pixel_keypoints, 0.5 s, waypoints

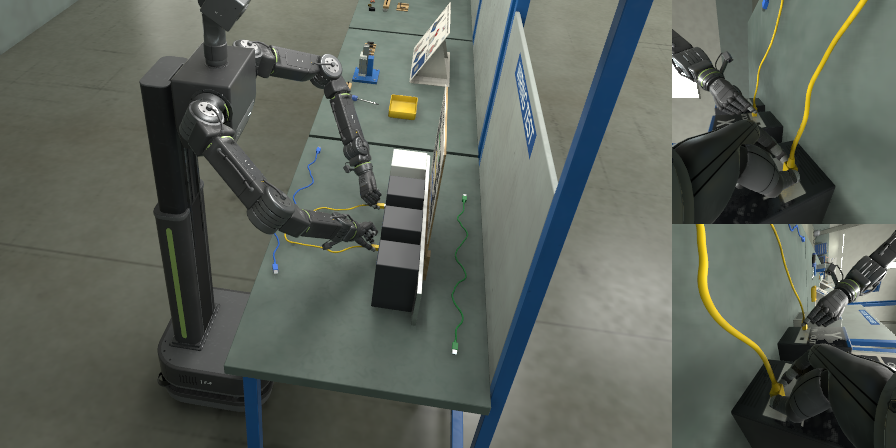R 115 70 1947, 63 66 42, 15 -63 77, 3, tips 13 29 104, 14 51 105, 5 37 52, -9 36 47, -19 36 42. L 144 -67 2122, 62 67 40, 26 -66 70, 3, tips 15 -29 104, 13 -51 105, 6 -37 53, -8 -35 48, -18 -35 43. Base. Camera 1329, 5 -78 -62

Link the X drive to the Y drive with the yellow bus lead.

R512494500535533502536529498t504530485i505469482m500500500r500500500l500500500 L524433500546468498544472502t501467482i507533480m500500500r499499499l500501501 B500500500
